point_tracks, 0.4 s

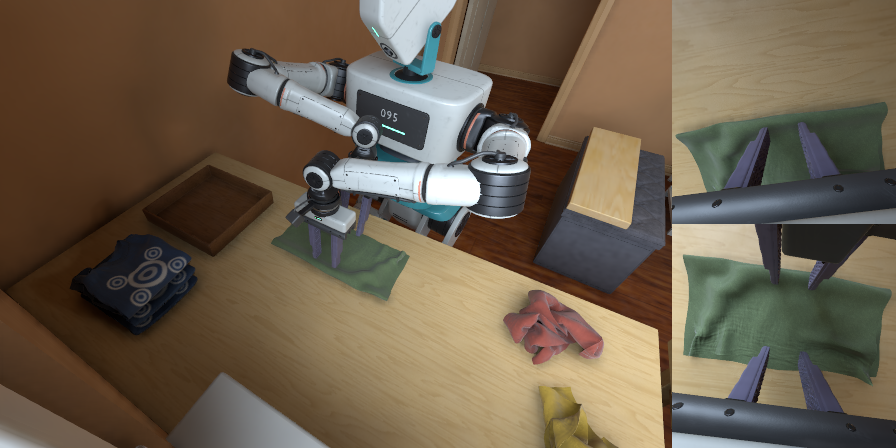R 39 6 910, -12 81 57, -85 -38 37, 44. L -23 79 839, 1 70 72, -85 -38 38, 44. Base. Camera 690, 0 -70 -71
0: (356.8, 185.6, 0.841)
1: (360.5, 230.0, 0.898)
2: (339.6, 220.7, 0.922)
10: (324.1, 221.0, 0.753)
11: (314.7, 250.2, 0.851)
12: (336.6, 261.1, 0.827)
base: (0.000, 0.000, 0.000)

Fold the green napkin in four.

0: (356.1, 194.0, 0.861)
1: (359.9, 237.0, 0.917)
2: (339.5, 227.8, 0.941)
10: (324.0, 229.0, 0.773)
11: (314.6, 256.9, 0.871)
12: (336.0, 267.7, 0.847)
